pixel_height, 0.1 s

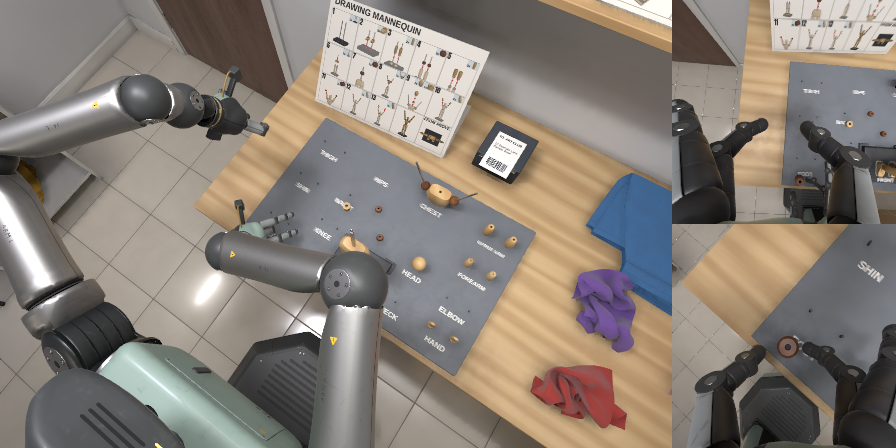R -298 990 328, -10 87 49, 98 1 18, 42, tips 0 -30 145, 23 103 129, 0 29 147, -23 102 129. L -254 783 521, 28 87 41, 83 0 -56, 36, tips 0 28 145, 23 -100 131, 0 -26 147, -23 -102 129. Base. Camera 1049, -8 94 32, 100 9 0

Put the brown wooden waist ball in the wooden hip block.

R253230058500500500501t500499500i500500500m500500500r500500500 L252120265500500500499t500500500i500497497m500500500r500500500 B500500500
